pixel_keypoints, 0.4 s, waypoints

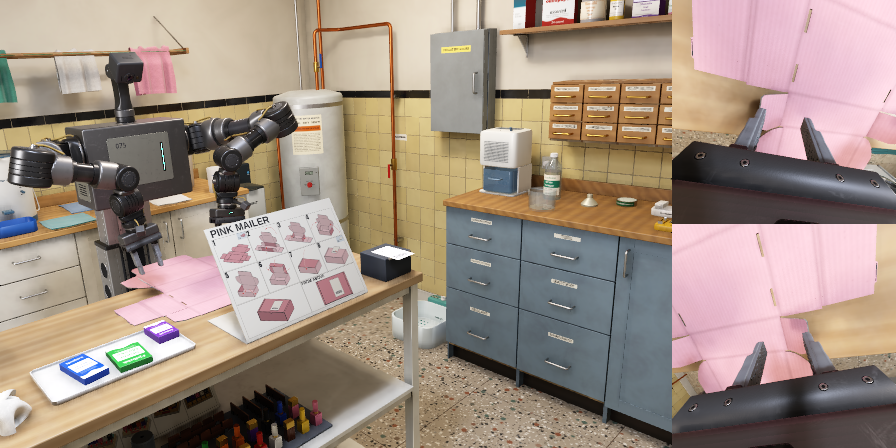R -560 128 1669, 23 92 31, -72 38 -59, 51. L -360 67 1845, 1 99 11, -73 8 -67, 50. Base. Camera 643, -5 -96 -28

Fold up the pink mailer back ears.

R301508499 L392475502384530502402527502 B500500500
